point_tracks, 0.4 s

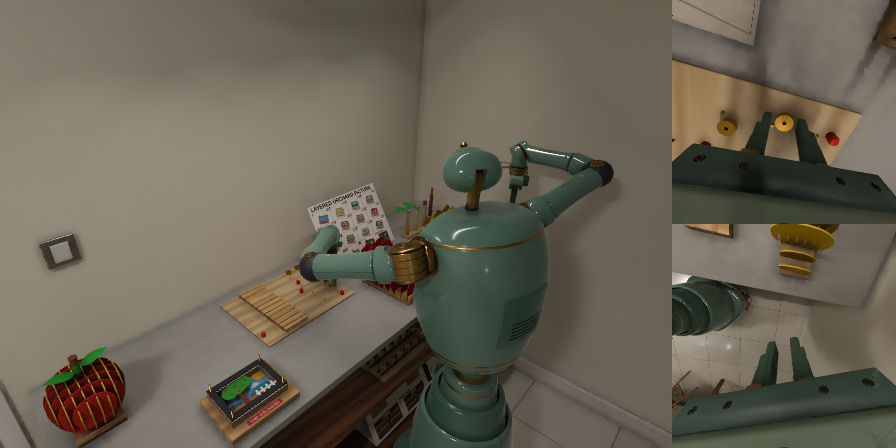R 728 -92 1672, 2 90 44, 37 -41 83, 18. L -24 233 1640, 3 90 43, 74 27 -61, 34. Base. Camera 952, -2 -90 -44
0: (516.4, 172.9, 1.620)
1: (511.3, 202.4, 1.656)
2: (511.4, 199.0, 1.688)
10: (328.0, 254.7, 1.589)
11: (333.9, 282.8, 1.624)
12: (324.1, 278.1, 1.657)
base: (0.000, 0.000, 0.000)

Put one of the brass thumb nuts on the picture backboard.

0: (516.5, 172.9, 1.620)
1: (511.3, 202.3, 1.656)
2: (511.4, 199.0, 1.688)
10: (328.0, 255.2, 1.589)
11: (330.8, 281.7, 1.635)
12: (327.1, 279.9, 1.647)
